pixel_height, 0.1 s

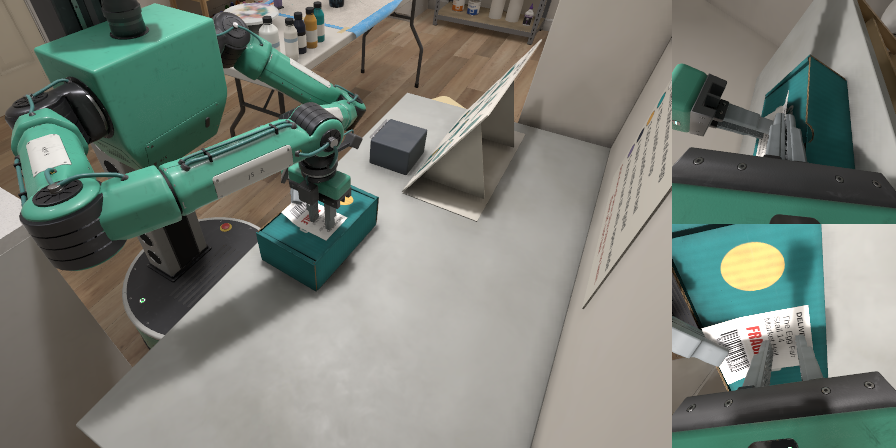R -33 591 598, 1 100 1, 82 -1 -57, 29. L -86 587 652, 3 27 -96, -35 91 24, 0. Base. Camera 689, -1 71 70, 100 1 0

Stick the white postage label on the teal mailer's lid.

R321219096500500500499 L296198103500500500499 B500500500
